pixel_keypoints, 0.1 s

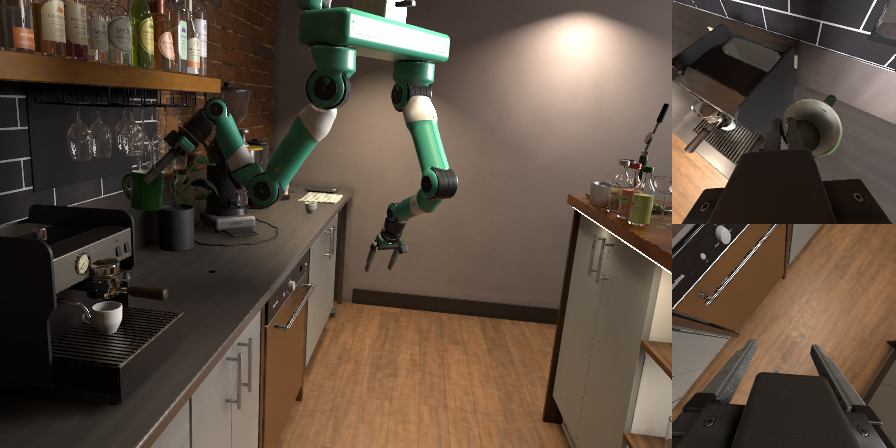R 152 152 1875, -21 78 59, 92 -4 39, 80. L -476 -116 1348, -67 72 -16, -44 -22 87, 8. Base. Camera 1471, 5 -97 -22

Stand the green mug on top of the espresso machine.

R551524500529564500554561500 L329361453293411441295414446 B500500500
